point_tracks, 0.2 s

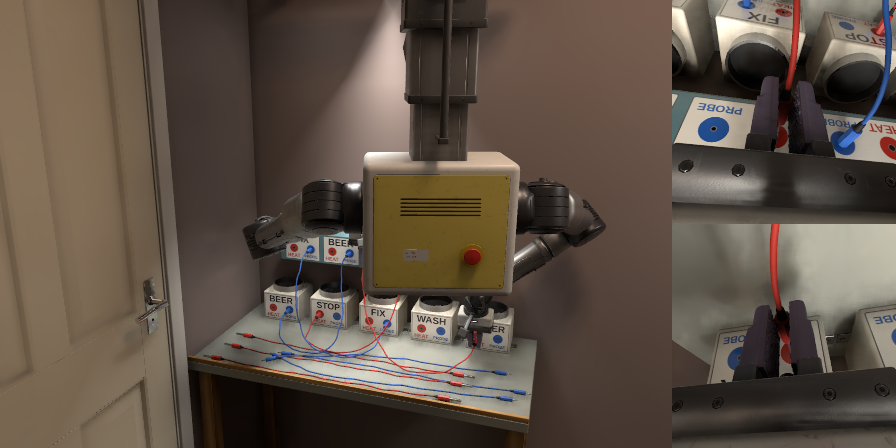R 406 340 1744, 8 90 43, -94 -8 34, 13. L 95 106 1832, 5 93 36, -94 -8 34, 13. Base. Camera 838, -1 -97 -26
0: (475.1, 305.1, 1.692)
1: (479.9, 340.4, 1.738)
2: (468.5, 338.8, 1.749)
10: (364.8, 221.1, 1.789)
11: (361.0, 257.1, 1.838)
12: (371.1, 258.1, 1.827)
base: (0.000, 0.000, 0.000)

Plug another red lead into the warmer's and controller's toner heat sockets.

0: (475.0, 304.3, 1.697)
1: (477.6, 339.2, 1.746)
2: (470.7, 338.2, 1.753)
10: (365.3, 220.8, 1.793)
11: (363.3, 256.8, 1.840)
12: (369.7, 257.5, 1.834)
